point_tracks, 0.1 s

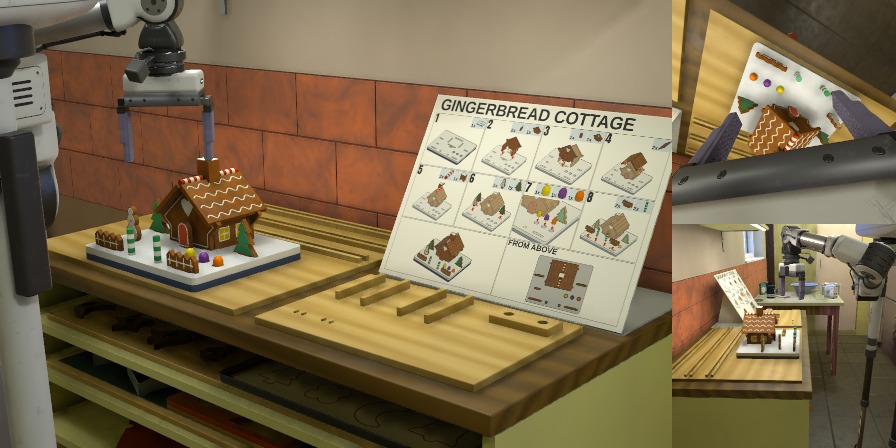R -250 -106 1603, 2 97 25, -100 1 6, 110. Base. Camera 1360, -2 -97 -26
0: (162.3, 71.4, 1.573)
1: (210.5, 151.4, 1.599)
2: (124.9, 152.5, 1.607)
base: (0.000, 0.000, 0.000)

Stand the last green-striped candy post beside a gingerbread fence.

done
